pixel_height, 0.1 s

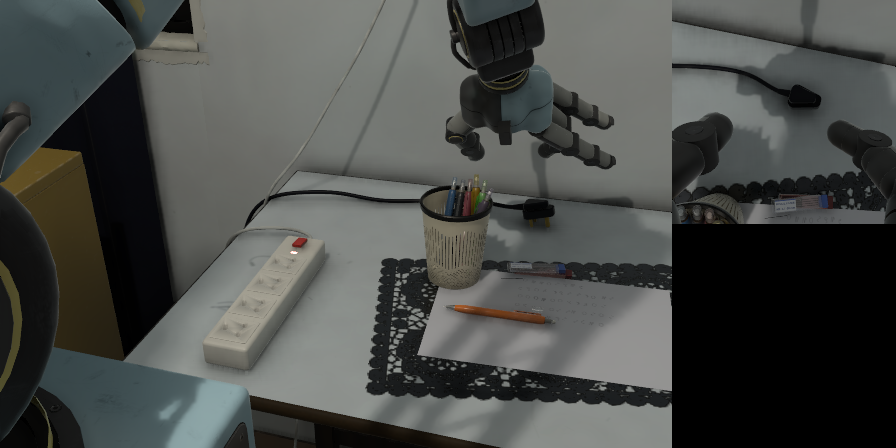R 226 442 1023, 22 79 58, 97 -10 -23, 71, tips 0 -51 176, 30 121 160, 0 44 178, -30 121 160. Camera 597, -2 47 88, 100 4 0

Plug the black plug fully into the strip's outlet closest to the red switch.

R523165117490502491492t500501500i500504497m500499500r500504497
